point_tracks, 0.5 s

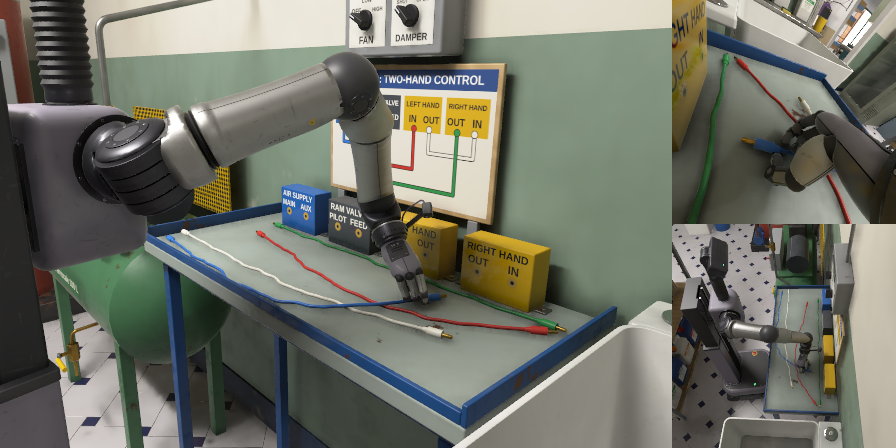R 153 134 921, 36 89 28, 5 28 -96, 10, tips 14 23 91, 15 55 92, 5 37 62, -8 34 55. Base. Camera 386, 1 -96 -27
0: (399.9, 239.3, 0.887)
1: (420.4, 296.2, 0.935)
2: (423.9, 303.3, 0.906)
3: (0.014, 0.023, 0.091)
4: (0.015, 0.055, 0.092)
5: (0.005, 0.037, 0.062)
6: (-0.008, 0.034, 0.055)
base: (0.000, 0.000, 0.000)

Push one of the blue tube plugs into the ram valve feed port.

0: (403.7, 242.5, 0.870)
1: (419.2, 295.4, 0.933)
2: (429.3, 301.9, 0.907)
4: (0.016, 0.055, 0.092)
